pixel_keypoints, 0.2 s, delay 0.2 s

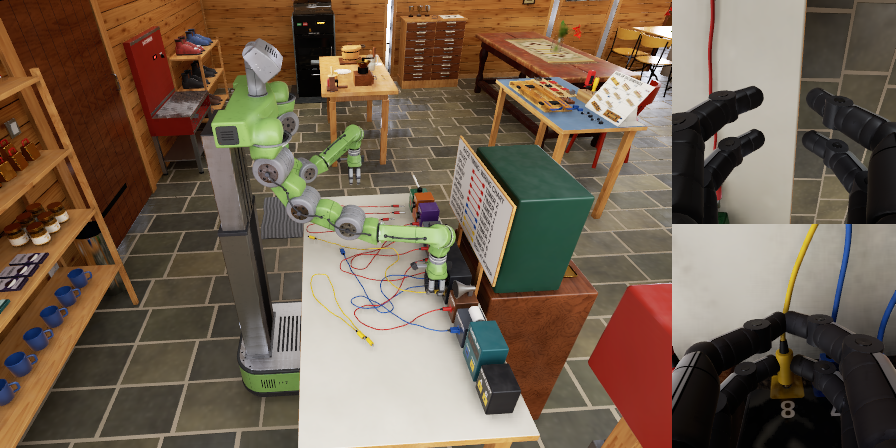R 357 245 1500, 3 81 58, -3 -58 81, 0, tips 18 -3 145, 18 6 146, -18 11 145, -18 -11 146. L 93 -223 2078, 2 82 58, -5 -57 82, 30, tips 18 23 147, 18 -23 147, -18 -23 147, -18 23 147. Base. Camera 1918, -3 -82 -57

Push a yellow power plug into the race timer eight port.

R602560500599599500597594500t500530478i500456462m500456467r500546464 L517402500517430500517437500t500500501i500500500m500500500r500500500 B500500500
